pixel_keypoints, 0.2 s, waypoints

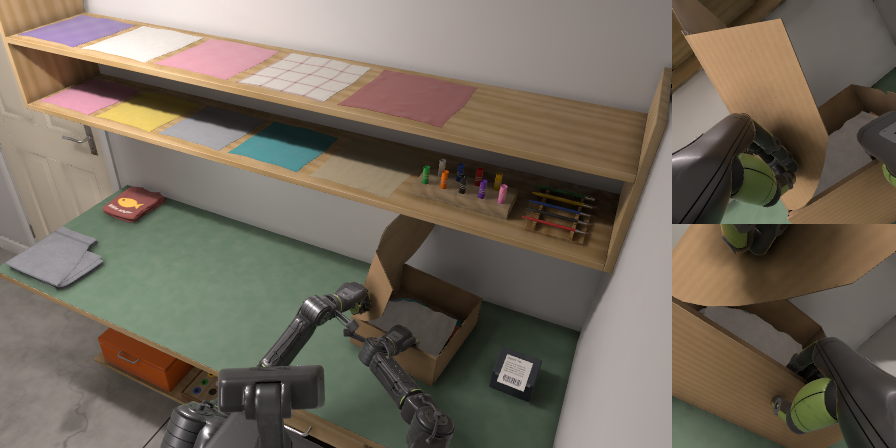R 187 370 1710, 20 57 79, 59 -72 37, 5, tips 15 39 122, 20 59 124, 4 60 124, -12 62 122, -27 68 109. L 84 246 1676, 34 49 80, -56 79 -25, 0, tips 14 -40 123, 22 -49 125, 4 -49 124, -13 -51 122, -28 -53 110. Base. Camera 1384, 0 -82 -58

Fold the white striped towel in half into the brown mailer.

R555658500559687501562681499t503520491i500489496m500493497r501494498l500498500 L519599500530628500532619501t501497499i500499500m500498501r500500500l500499500 B500500500
